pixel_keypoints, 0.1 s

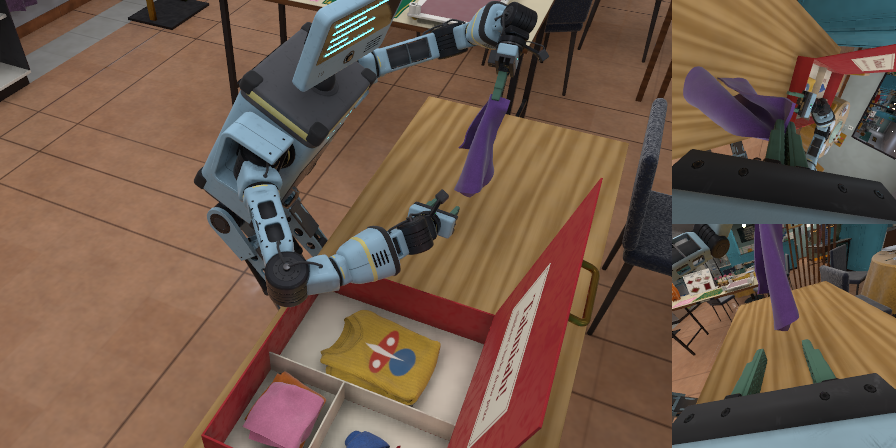R 278 -42 1624, 46 -33 82, 87 34 -36, 50. L 414 -328 1639, -28 96 -1, -28 -9 -96, 3. Base. Camera 2056, 0 -74 -67

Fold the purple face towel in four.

R591497500 L671242500658308502658310498 B500500500
